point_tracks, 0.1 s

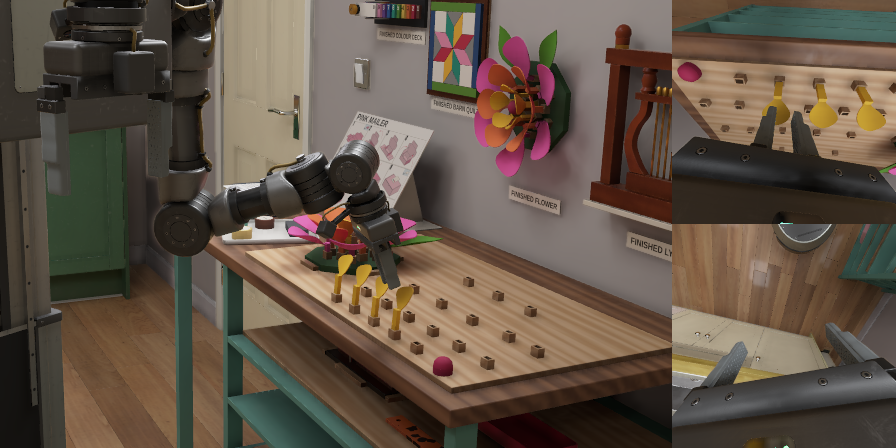R -210 -48 922, -2 97 23, 59 -17 79, 110. L 92 93 1679, 30 90 33, -28 -25 93, 22. Base. Camera 1432, 2 -97 -23
0: (106.6, 40.9, 0.894)
1: (53.9, 180.9, 0.870)
2: (160.8, 162.5, 0.973)
10: (368.9, 214.1, 1.639)
11: (385.0, 273.7, 1.699)
12: (393.0, 281.2, 1.660)
base: (0.000, 0.000, 0.000)

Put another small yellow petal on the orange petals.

0: (106.8, 41.2, 0.893)
1: (54.1, 181.4, 0.870)
2: (161.0, 162.8, 0.973)
10: (374.4, 226.8, 1.631)
11: (382.5, 288.4, 1.690)
12: (393.4, 295.7, 1.652)
